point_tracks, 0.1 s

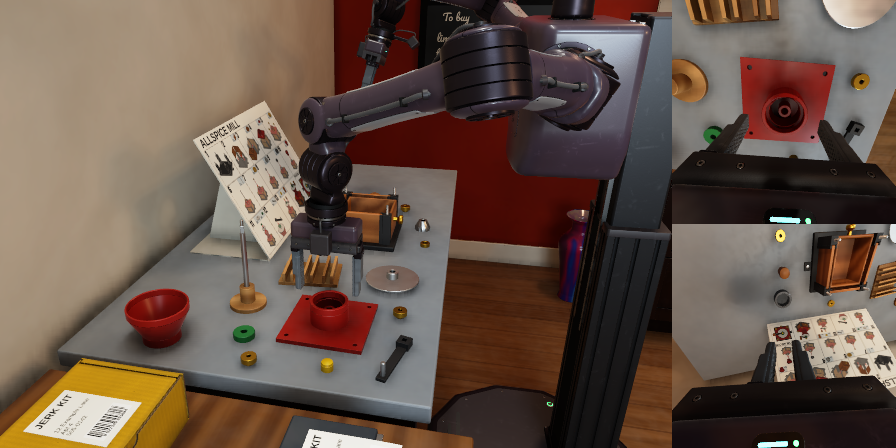R 76 -346 1422, -27 93 25, -19 20 -96, 20. L -14 104 943, 1 92 40, 97 9 -24, 90. Base. Camera 553, -1 -92 -40
0: (377.5, 42.7, 1.393)
1: (365.3, 89.9, 1.442)
2: (363.1, 89.3, 1.403)
10: (325.6, 219.1, 0.895)
11: (358.1, 287.1, 0.929)
12: (296.6, 279.5, 0.956)
base: (0.000, 0.000, 0.000)

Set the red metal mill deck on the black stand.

0: (377.6, 42.7, 1.393)
1: (365.4, 89.9, 1.442)
2: (363.2, 89.3, 1.403)
10: (326.7, 228.3, 0.904)
11: (358.9, 295.4, 0.939)
12: (297.9, 287.5, 0.965)
